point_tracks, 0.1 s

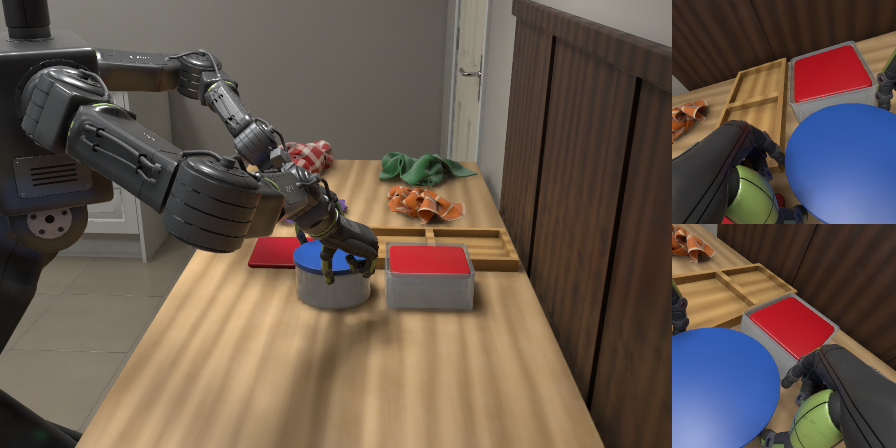R 22 87 1197, -5 80 60, 95 -13 27, 32, tips 15 14 125, 15 79 125, 6 43 75, -10 40 67, -21 39 59. L -28 32 1332, 9 99 12, -95 12 -28, 32, tips 15 -15 124, 15 -79 125, 6 -44 75, -10 -40 66, -22 -39 60. Base. Camera 591, 0 -93 -37
0: (352.8, 217.2, 1.126)
1: (333.5, 275.7, 1.190)
2: (362.2, 271.0, 1.204)
3: (0.015, 0.014, 0.125)
4: (0.015, 0.079, 0.125)
5: (0.006, 0.043, 0.075)
6: (-0.010, 0.040, 0.067)
7: (-0.021, 0.039, 0.059)
10: (314.5, 177.4, 1.318)
11: (307.6, 241.5, 1.325)
12: (333.4, 238.0, 1.340)
13: (0.015, -0.015, 0.124)
14: (0.015, -0.079, 0.125)
15: (0.006, -0.044, 0.075)
16: (-0.010, -0.040, 0.066)
17: (-0.022, -0.039, 0.060)
base: (0.000, 0.000, 0.000)

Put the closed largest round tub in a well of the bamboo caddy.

0: (350.9, 215.2, 1.135)
1: (331.8, 273.4, 1.199)
2: (360.5, 268.8, 1.213)
4: (0.015, 0.080, 0.125)
10: (316.1, 178.9, 1.309)
11: (309.1, 243.5, 1.316)
12: (335.1, 239.9, 1.331)
13: (0.015, -0.014, 0.124)
14: (0.016, -0.080, 0.125)
17: (-0.021, -0.039, 0.060)
